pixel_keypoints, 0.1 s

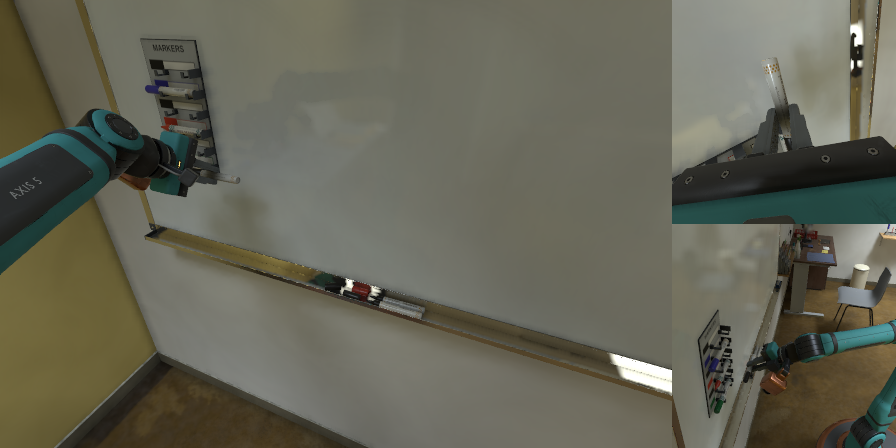R -268 -105 707, 37 6 93, -22 98 2, 15. Camera 1432, 1 -86 -52

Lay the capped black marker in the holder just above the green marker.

R302394531354397523352411526
